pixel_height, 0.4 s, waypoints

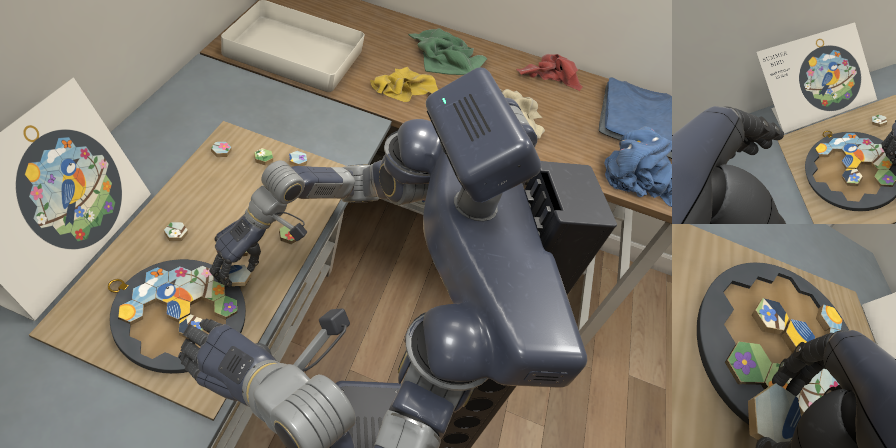R -77 1048 796, 1 100 0, -80 1 -60, 44, tips 15 16 124, 24 75 125, 6 75 125, -10 42 58, -22 41 52. L -39 738 429, 1 87 50, 89 21 -39, 96, tips 15 12 123, 21 -106 124, 4 -106 125, -13 -107 122, -28 -104 102. Base. Camera 1122, 10 73 67, 99 -13 0

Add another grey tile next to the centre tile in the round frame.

R208289073500572500485t501507499i500496499m500497499r500500500l500500500 L237349385 B500500500
